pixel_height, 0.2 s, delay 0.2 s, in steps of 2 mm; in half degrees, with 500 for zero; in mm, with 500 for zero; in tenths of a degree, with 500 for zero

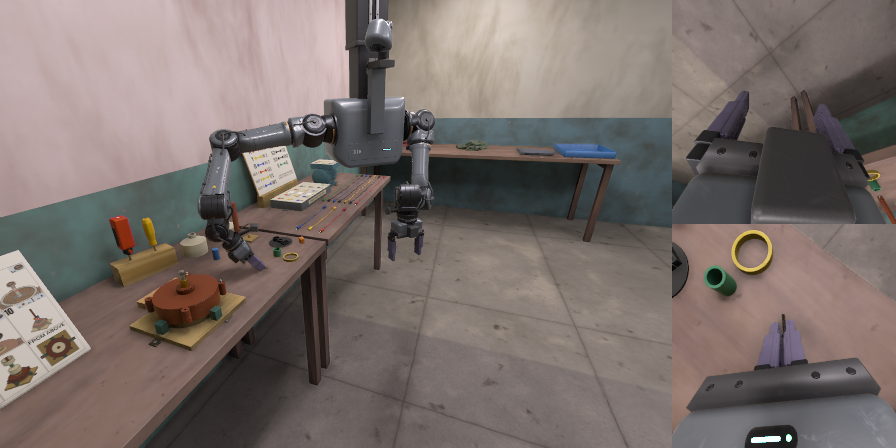R -289 557 980, 51 82 26, 46 0 -89, 8. L 224 507 955, 0 100 0, -93 0 -37, 94. Base. Camera 1374, -1 38 93, 100 3 0

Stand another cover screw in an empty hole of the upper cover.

R259263413500500500492 L404252434 B500500500
